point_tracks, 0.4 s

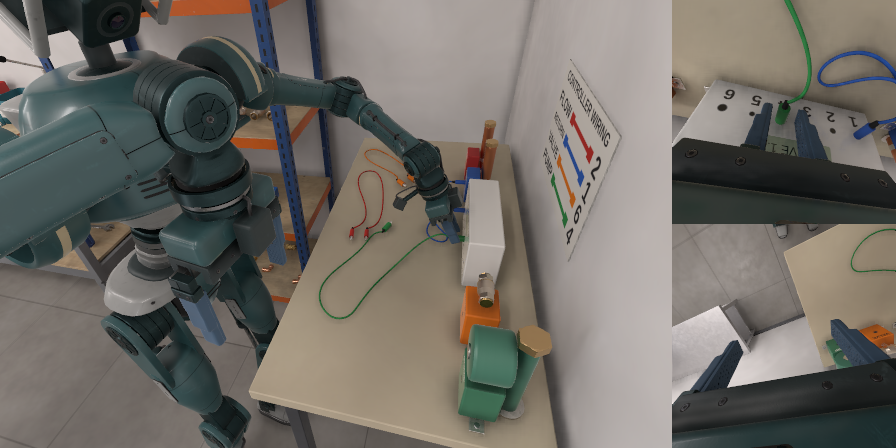R -97 73 420, 8 78 62, 42 -59 69, 110. L 280 21 899, 48 75 45, 26 -61 75, 29. Base. Camera 663, -8 -78 -62
0: (217.7, 200.6, 0.345)
1: (209.1, 335.6, 0.375)
2: (277.9, 251.0, 0.465)
10: (435.2, 192.1, 0.844)
11: (453.5, 225.6, 0.917)
12: (453.0, 238.8, 0.880)
base: (0.000, 0.000, 0.000)

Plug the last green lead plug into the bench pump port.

0: (217.2, 200.5, 0.345)
1: (208.7, 335.5, 0.375)
2: (277.5, 251.0, 0.465)
10: (406.5, 185.9, 0.849)
11: (422.2, 215.3, 0.938)
12: (428.7, 227.4, 0.899)
